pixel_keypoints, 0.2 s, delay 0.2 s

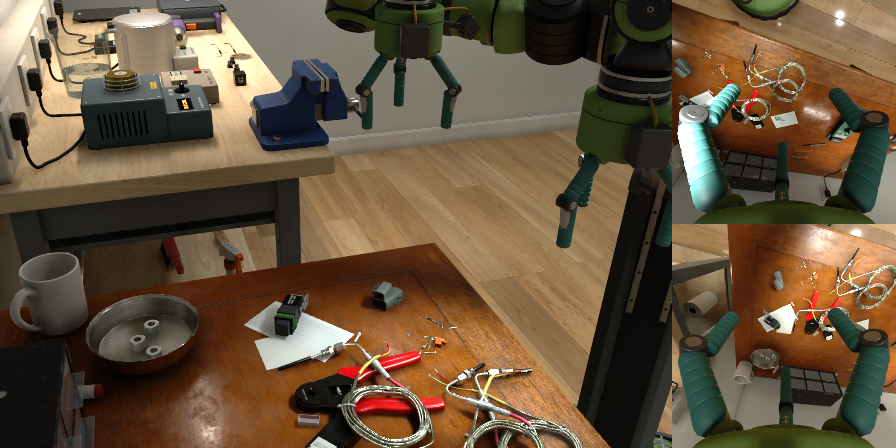R 89 -136 864, 0 88 48, 88 23 -41, 102. L 275 8 683, 0 88 48, 88 23 -41, 102. Camera 601, 0 -88 -48

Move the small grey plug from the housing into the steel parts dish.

R566232517532360509599377519
